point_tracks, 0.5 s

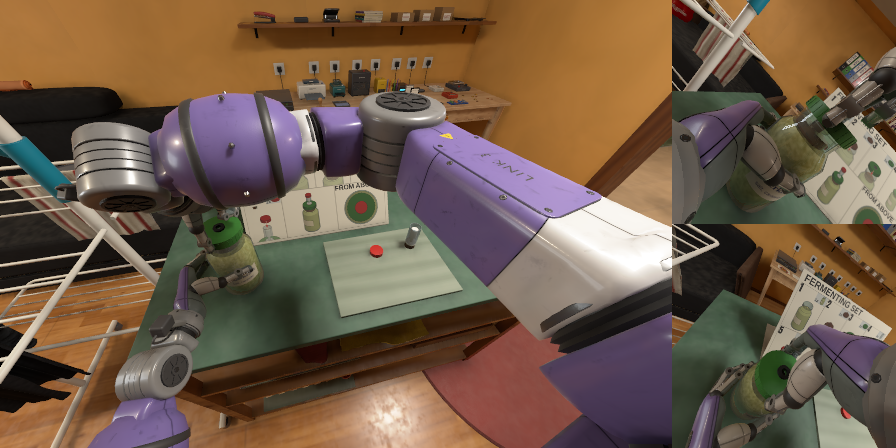R -226 12 435, -4 71 70, 6 -70 71, 74, tips 17 6 125, 23 96 127, 6 94 125, -10 43 56. L -231 76 496, 60 -45 66, 80 42 -43, 90, tips 15 4 125, 21 -102 125, 4 -101 125, -12 -100 121. Base. Head -23 44. Camera 492, 0 -71 -70
0: (193.6, 176.3, 0.351)
1: (207.2, 248.1, 0.402)
2: (228.3, 213.3, 0.469)
3: (0.017, 0.006, 0.125)
4: (0.023, 0.096, 0.127)
5: (0.006, 0.094, 0.125)
6: (-0.010, 0.043, 0.056)
10: (172.1, 293.3, 0.416)
11: (246.3, 270.3, 0.472)
12: (216.5, 246.0, 0.519)
13: (0.015, 0.004, 0.125)
14: (0.021, -0.102, 0.125)
15: (0.004, -0.101, 0.125)
16: (-0.012, -0.100, 0.121)
base: (0.000, 0.000, 0.000)
head: (-0.395, 0.775)

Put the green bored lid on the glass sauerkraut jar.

0: (190.7, 178.4, 0.352)
1: (196.5, 236.5, 0.426)
2: (239.1, 223.6, 0.450)
3: (0.015, 0.024, 0.124)
4: (0.023, 0.090, 0.128)
5: (0.006, 0.081, 0.124)
10: (173.4, 293.2, 0.416)
11: (245.0, 268.4, 0.476)
12: (219.3, 247.5, 0.517)
13: (0.018, -0.059, 0.113)
14: (0.020, -0.076, 0.128)
15: (0.004, -0.079, 0.125)
16: (-0.011, -0.087, 0.123)
head: (-0.393, 0.773)
